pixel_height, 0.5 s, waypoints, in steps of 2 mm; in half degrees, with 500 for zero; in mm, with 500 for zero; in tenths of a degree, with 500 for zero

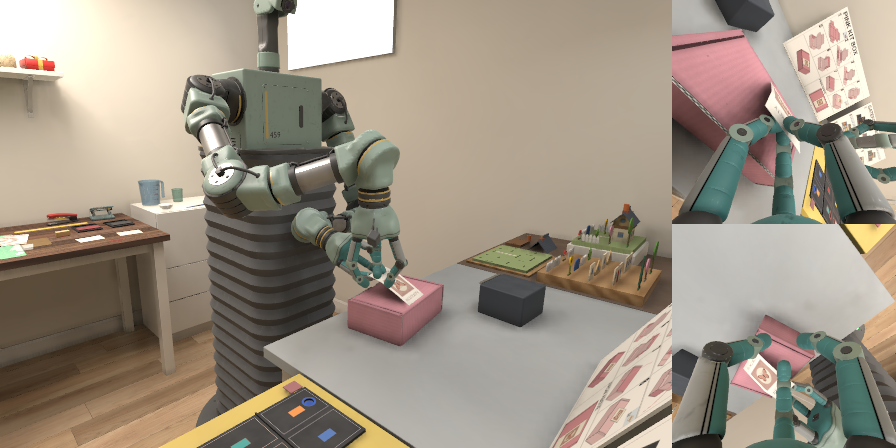R 82 278 738, 7 99 9, -80 0 60, 34, tips 0 -25 147, 22 12 147, -21 12 147. L 104 322 890, 75 34 -57, 27 -94 -21, 0, tips 0 7 146, 6 -3 146, -4 -3 146. Base. Camera 1236, 0 22 97, 100 -1 0

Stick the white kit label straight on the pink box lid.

R376277479500500500499t500500500i500500500m500500500 L375279447500500500534t500474482i471516473m531518471 B499500500
